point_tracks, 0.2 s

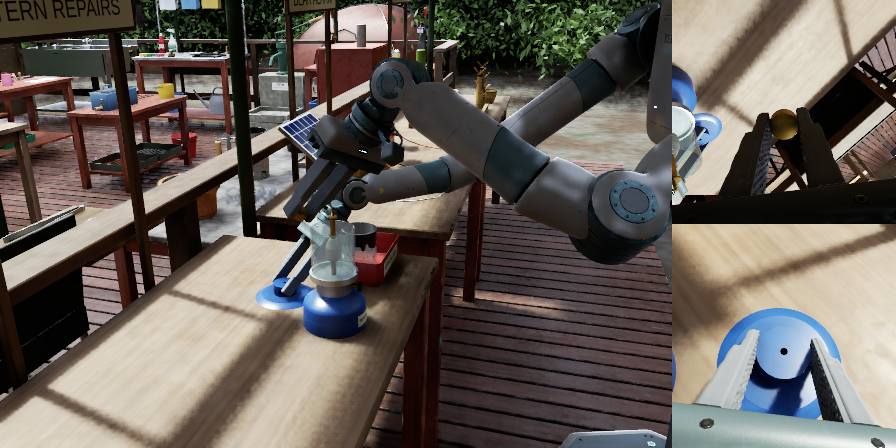R -118 136 1388, -60 80 -2, -44 -31 84, 51. L -57 -21 988, -57 68 46, -72 -14 -68, 27. Base. Camera 1442, -2 -94 -35
0: (314.4, 240.8, 1.391)
1: (288.4, 289.7, 1.358)
2: (276.8, 277.4, 1.418)
10: (342.8, 155.0, 0.933)
11: (288.4, 207.4, 0.972)
12: (310.4, 212.0, 1.004)
base: (0.000, 0.000, 0.000)

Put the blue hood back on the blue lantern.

0: (314.6, 240.7, 1.391)
1: (287.7, 288.7, 1.362)
2: (277.7, 278.1, 1.414)
10: (342.8, 155.0, 0.933)
11: (294.7, 208.7, 0.981)
12: (304.3, 210.7, 0.995)
